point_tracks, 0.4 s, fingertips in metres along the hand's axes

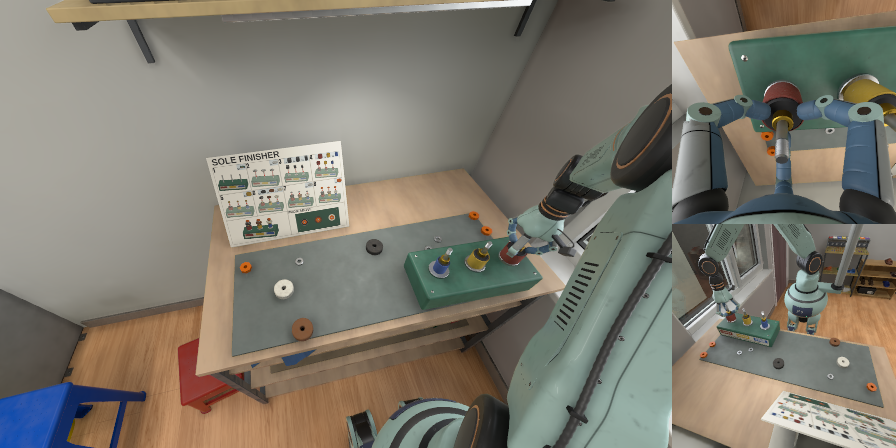R 501 68 716, -1 65 76, -91 -31 26, 33, tips 0 -25 133, 21 12 132, -21 12 133. Base. Camera 1534, 0 -65 -76
0: (542.9, 219.0, 0.625)
1: (526.8, 250.9, 0.710)
2: (505.7, 244.5, 0.723)
3 thumb: (0.000, -0.025, 0.133)
4 index: (0.021, 0.012, 0.132)
5 middle: (-0.021, 0.012, 0.133)
base: (0.000, 0.000, 0.000)

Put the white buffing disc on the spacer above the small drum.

0: (555.2, 205.7, 0.590)
1: (537.0, 241.0, 0.675)
2: (514.1, 234.2, 0.689)
3 thumb: (0.000, -0.027, 0.133)
4 index: (0.024, 0.014, 0.133)
5 middle: (-0.024, 0.013, 0.133)
